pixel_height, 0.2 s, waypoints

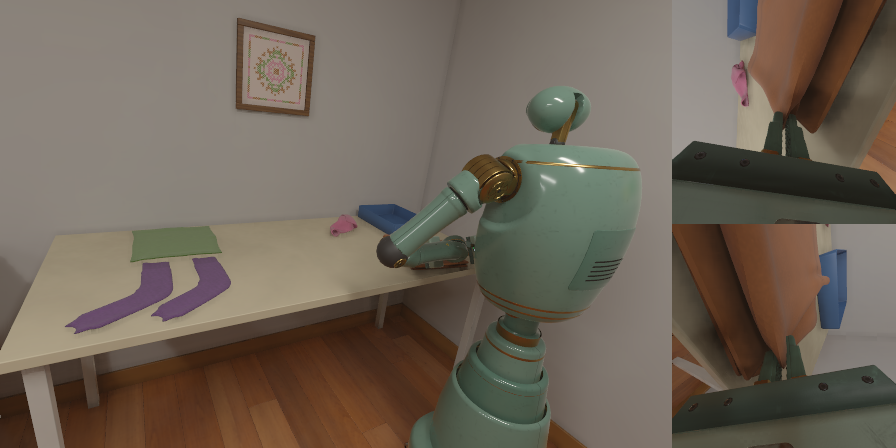R 585 514 1345, -36 51 78, -21 -86 46, 8. L 368 495 1224, -36 49 79, 20 87 -45, 6. Base. Camera 564, 3 31 95, 99 -11 0

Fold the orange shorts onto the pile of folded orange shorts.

R459253046500500500499 L416255064500500500499 B500500500
